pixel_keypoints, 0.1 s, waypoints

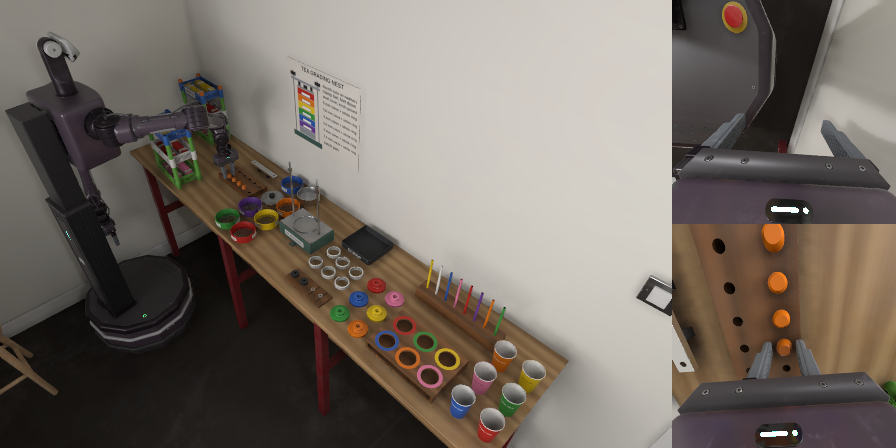R -515 -239 2214, 1 75 66, -73 45 -51, 34. L -1223 80 2504, 0 75 66, -78 -41 48, 110. Base. Camera 2101, 0 -75 -66

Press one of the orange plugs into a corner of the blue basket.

R389394501395424497391426505 L269496500270513500283528500 B500500500
